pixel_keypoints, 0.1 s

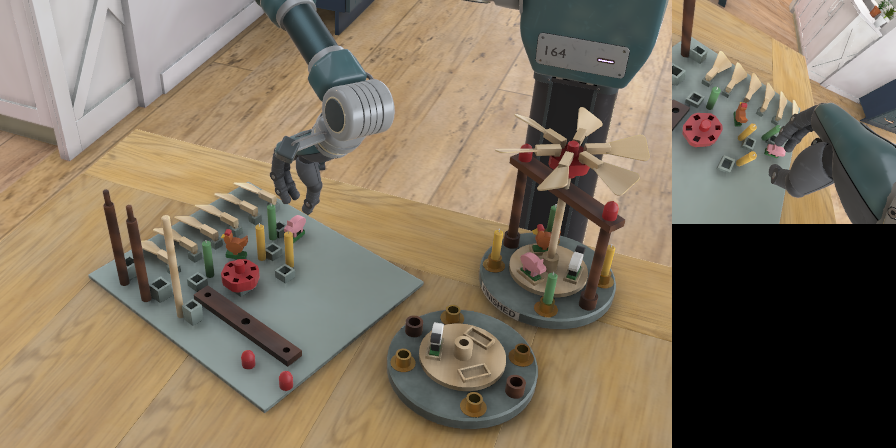R -54 -35 1246, -1 78 62, -66 -47 58, 24, tips 15 29 124, 23 67 125, 6 67 124, -10 40 65, -21 39 59. Base. Camera 869, 0 -79 -62

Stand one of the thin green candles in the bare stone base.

R441347529451458528436439527t500503500i500498500m500498500r501500500l500500501 B500500500
